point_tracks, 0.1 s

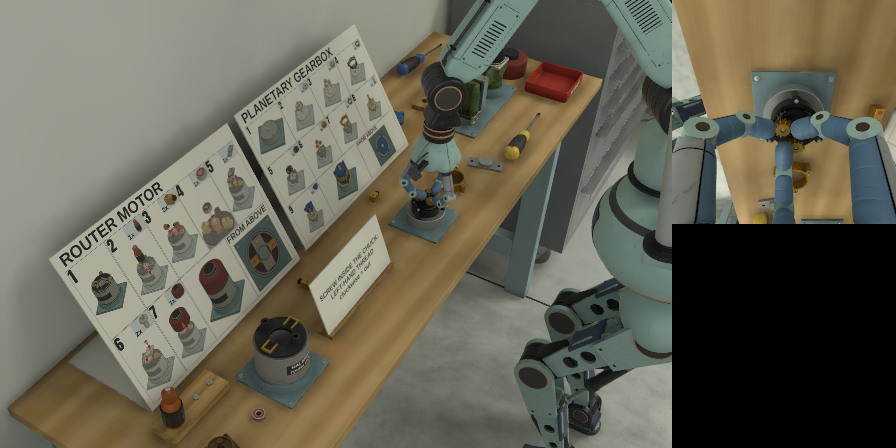R 188 -51 1607, -2 77 64, -47 -57 67, 18, tips 0 -18 133, 14 8 133, -14 8 132. Base. Camera 1086, 0 -75 -66
0: (435.6, 147.4, 1.530)
1: (435.0, 202.6, 1.595)
2: (424.5, 192.1, 1.620)
3: (0.000, -0.018, 0.133)
4: (0.014, 0.008, 0.133)
5: (-0.014, 0.008, 0.132)
base: (0.000, 0.000, 0.000)

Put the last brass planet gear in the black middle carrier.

0: (435.9, 143.9, 1.526)
1: (439.9, 203.6, 1.580)
2: (420.4, 184.9, 1.625)
3: (0.000, -0.033, 0.136)
4: (0.032, 0.018, 0.138)
5: (-0.031, 0.018, 0.137)
